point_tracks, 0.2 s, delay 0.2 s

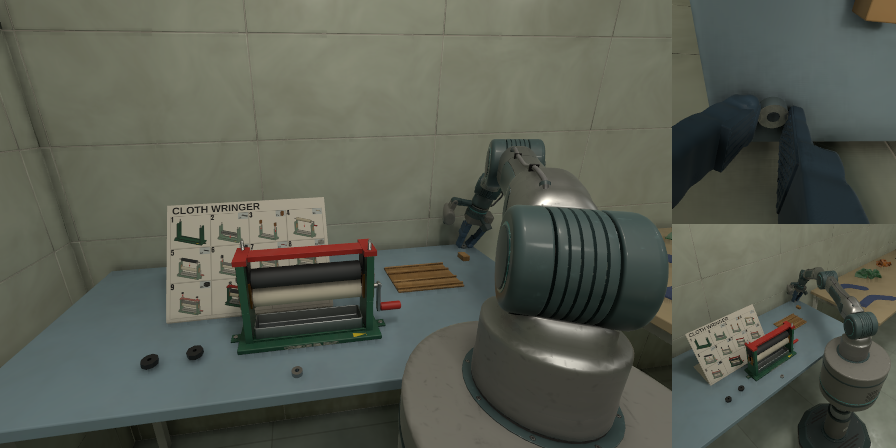R 473 74 1182, -15 80 58, -99 -17 -3, 19. Base. Camera 481, -2 -94 -33
0: (472.7, 216.7, 1.113)
1: (464.9, 243.3, 1.183)
2: (454.8, 241.6, 1.182)
base: (0.000, 0.000, 0.000)

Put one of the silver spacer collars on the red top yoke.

0: (472.7, 206.0, 1.084)
1: (463.6, 233.8, 1.154)
2: (454.4, 232.4, 1.151)
